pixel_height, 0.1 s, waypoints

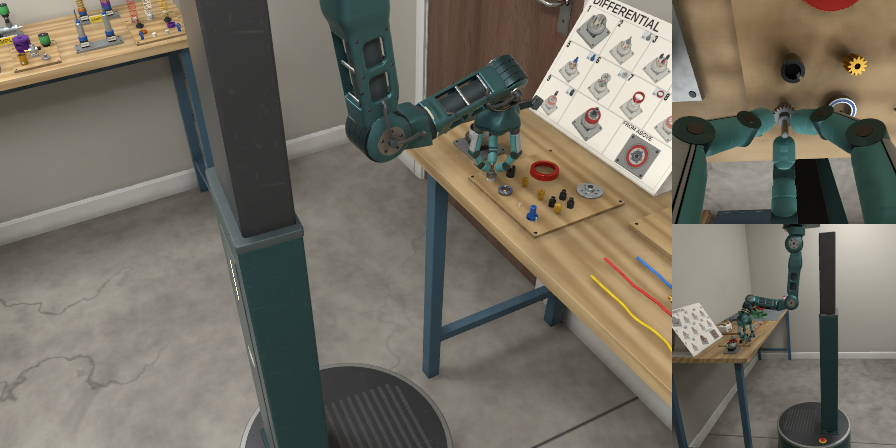R 279 790 1161, 0 100 0, -15 0 -99, 15, tips 0 -18 151, 13 7 151, -13 7 151. Base. Camera 830, -4 63 78, 100 6 0

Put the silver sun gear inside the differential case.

R492163039501500499505t500500500i503502501m497502501 B500500500
